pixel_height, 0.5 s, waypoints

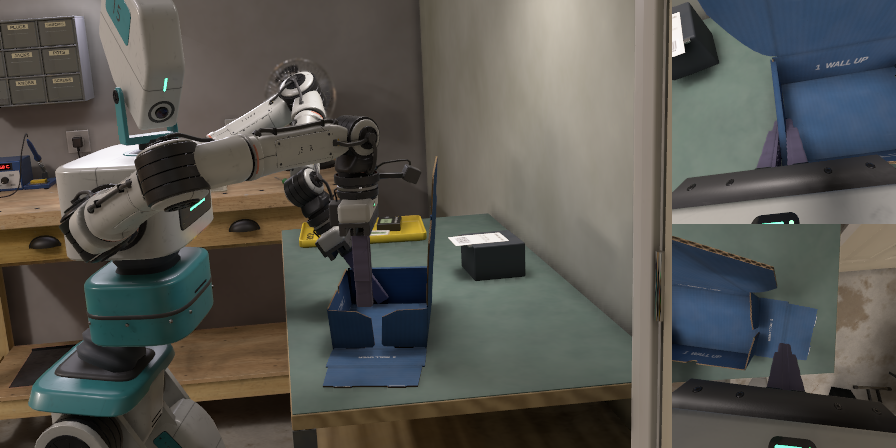R 17 429 1319, 0 100 1, -14 1 -99, 0. L 52 526 1636, 52 85 -7, -15 1 -99, 9. Base. Camera 548, -2 23 97, 100 7 0

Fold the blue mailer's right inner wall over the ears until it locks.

R362362047500492501501 L380294020501500499491 B500500500
